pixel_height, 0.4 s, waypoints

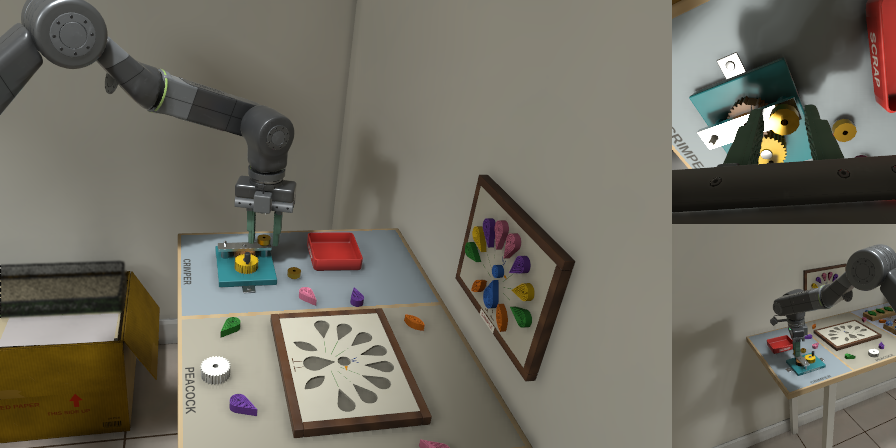R -82 624 1064, 1 100 0, 100 -1 -6, 37. Camera 680, 5 48 88, 100 -10 0

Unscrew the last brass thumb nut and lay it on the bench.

R263237055501558501476
